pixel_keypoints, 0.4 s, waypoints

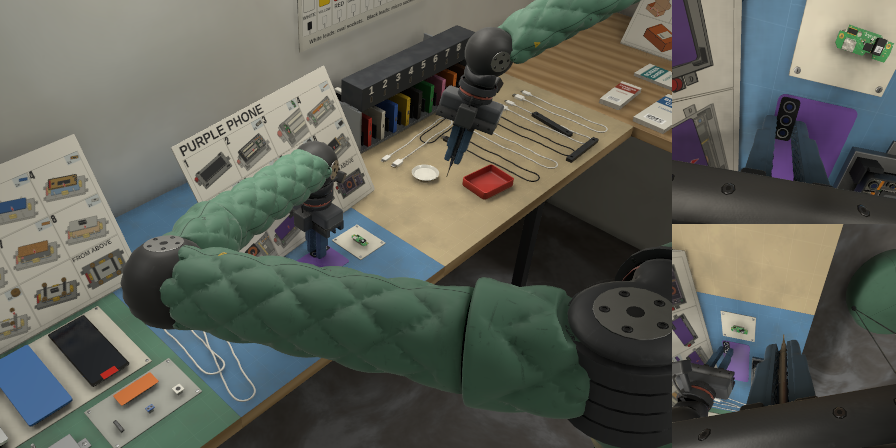R 226 -132 1389, -22 82 53, 90 38 -21, 9. L -39 51 1482, 0 78 63, 69 45 -56, 17. Base. Camera 994, 0 -77 -64

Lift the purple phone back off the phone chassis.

R636311501611393500621399501 L478467500488545498471527503 B500500500
